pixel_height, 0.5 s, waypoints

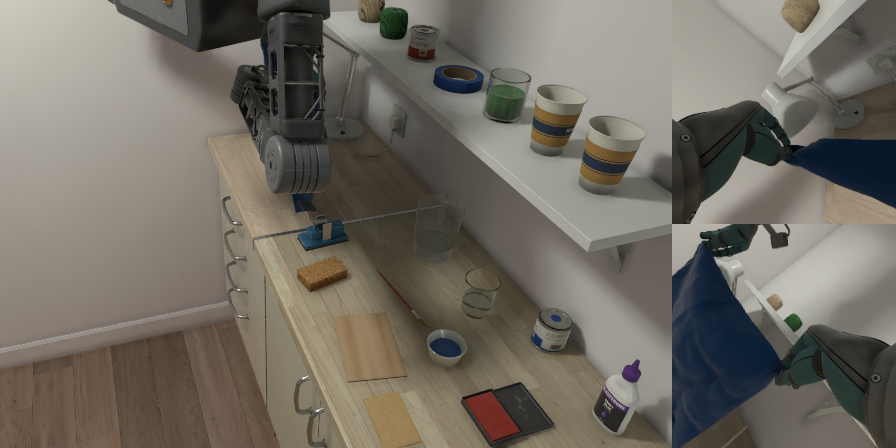R -22 594 1378, 57 74 36, 35 -61 72, 0, tips 15 42 126, 21 53 126, 4 48 126, -12 47 122. L -168 562 1686, -19 92 35, -47 23 -85, 0, tips 17 -47 123, 21 -63 124, 4 -51 125, -13 -53 121. Base. Camera 958, 3 57 82, 100 -6 0

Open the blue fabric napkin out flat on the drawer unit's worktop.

R312088392517502485500t501517494i500488496m500495497r500500500 L261040393497496503500t499497499i500501500m501501499r500500500
